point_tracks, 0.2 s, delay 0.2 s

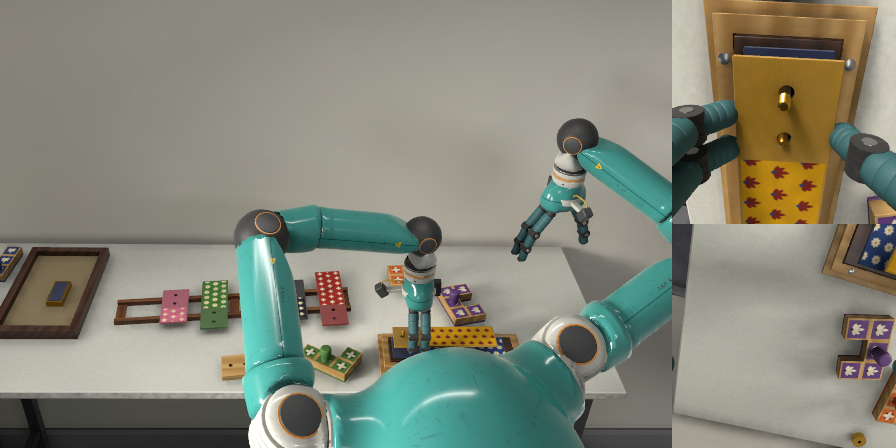R 425 40 1461, -3 82 57, -94 17 -30, 126, tips 0 -75 146, 12 74 147, -12 74 147. L 158 219 1467, 1 84 54, -1 -54 84, 51, tips 0 35 145, 12 -33 146, -12 -33 146. Base. Camera 1063, 2 -82 -57
0: (563.5, 191.6, 1.393)
1: (582.1, 236.7, 1.483)
2: (519.0, 250.1, 1.439)
3: (0.000, -0.075, 0.146)
4: (0.012, 0.074, 0.147)
5: (-0.012, 0.074, 0.147)
10: (417.7, 285.4, 1.402)
11: (412.9, 322.0, 1.497)
12: (416.6, 345.9, 1.437)
13: (0.000, 0.035, 0.145)
14: (0.012, -0.033, 0.146)
15: (-0.012, -0.033, 0.146)
base: (0.000, 0.000, 0.000)

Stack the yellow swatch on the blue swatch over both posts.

0: (563.5, 191.6, 1.393)
1: (582.2, 236.7, 1.483)
2: (519.0, 250.1, 1.439)
10: (416.8, 293.7, 1.414)
11: (412.3, 331.8, 1.502)
12: (415.3, 351.0, 1.455)
13: (0.000, 0.022, 0.143)
14: (0.012, -0.023, 0.145)
15: (-0.012, -0.024, 0.145)
